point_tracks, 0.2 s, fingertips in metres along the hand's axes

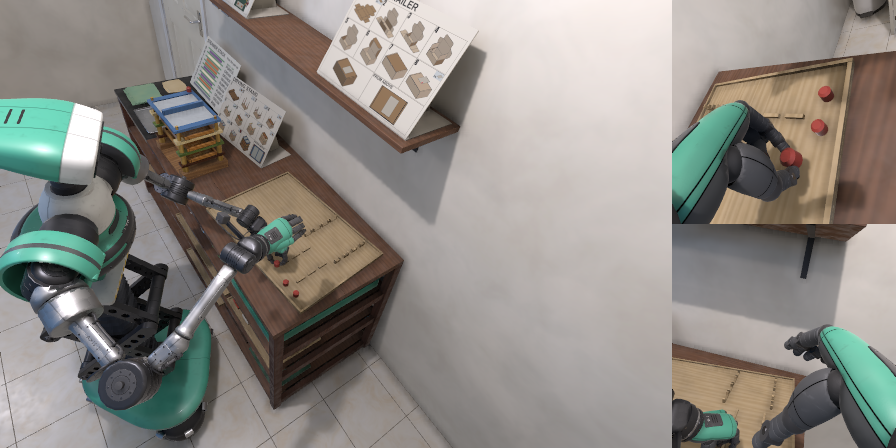R -163 17 1062, -8 5 100, 82 -56 10, 96, tips 15 -12 123, 21 106 124, 4 106 125, -13 107 122, -28 104 102. L -217 140 1377, -12 69 71, -98 -19 2, 6, tips 15 -32 124, 15 -63 125, 7 -44 64, -9 -41 57, -21 -41 52. Base. Camera 1191, 12 -68 -72
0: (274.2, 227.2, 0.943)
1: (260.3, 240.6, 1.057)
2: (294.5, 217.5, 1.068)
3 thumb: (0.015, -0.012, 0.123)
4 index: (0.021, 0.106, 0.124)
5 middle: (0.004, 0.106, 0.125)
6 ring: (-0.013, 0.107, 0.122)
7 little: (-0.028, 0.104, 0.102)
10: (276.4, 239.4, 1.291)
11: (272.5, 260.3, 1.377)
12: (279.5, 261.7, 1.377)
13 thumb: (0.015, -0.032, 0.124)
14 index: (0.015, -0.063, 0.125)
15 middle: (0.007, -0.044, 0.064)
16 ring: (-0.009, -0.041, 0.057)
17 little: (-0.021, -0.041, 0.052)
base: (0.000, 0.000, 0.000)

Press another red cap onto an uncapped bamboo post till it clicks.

10: (279.1, 225.6, 1.267)
11: (275.5, 247.8, 1.353)
12: (280.9, 249.0, 1.352)
13 thumb: (0.016, -0.044, 0.120)
14 index: (0.017, -0.051, 0.121)
15 middle: (0.007, -0.045, 0.063)
16 ring: (-0.010, -0.042, 0.056)
17 little: (-0.021, -0.041, 0.051)
